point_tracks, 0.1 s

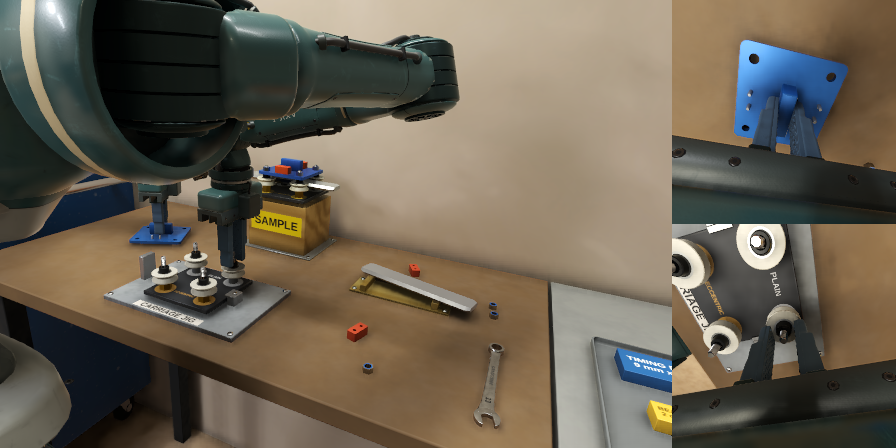R -174 54 734, -5 95 32, 41 -27 87, 23. L -392 7 975, -6 95 32, -7 -32 95, 13. Base. Camera 365, 6 -95 -32
0: (230.5, 185.8, 0.696)
1: (224.0, 259.3, 0.715)
2: (239.6, 250.9, 0.752)
10: (156.4, 173.4, 0.937)
11: (162.6, 223.6, 0.991)
12: (157.9, 228.4, 0.959)
base: (0.000, 0.000, 0.000)

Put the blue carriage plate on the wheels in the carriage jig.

0: (231.7, 164.4, 0.683)
1: (219.3, 242.6, 0.691)
2: (246.4, 229.4, 0.754)
10: (156.6, 157.7, 0.917)
11: (162.0, 210.7, 0.964)
12: (159.0, 213.4, 0.945)
